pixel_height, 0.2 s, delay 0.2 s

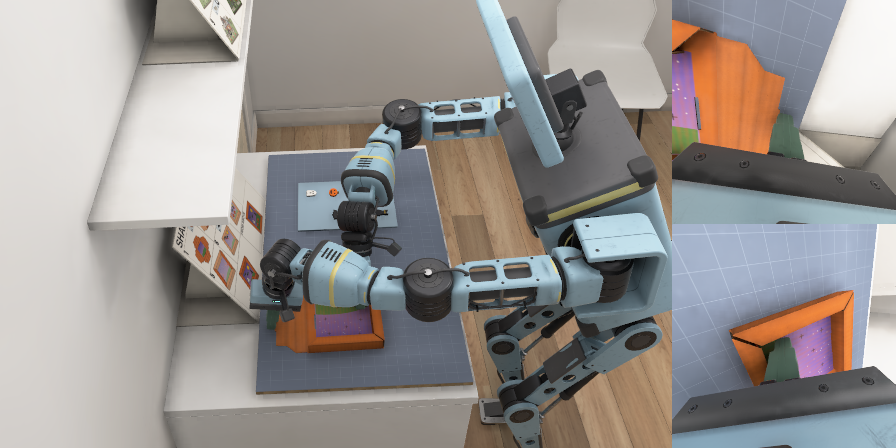R 25 1252 1025, 3 88 -48, 6 -48 -87, 0. L -178 1253 973, -19 98 -1, -98 -19 -6, 0. Base. Camera 1279, -2 70 72, 100 2 0

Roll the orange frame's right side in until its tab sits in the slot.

R359306014502500500500 L273319038500500497500 B500500500
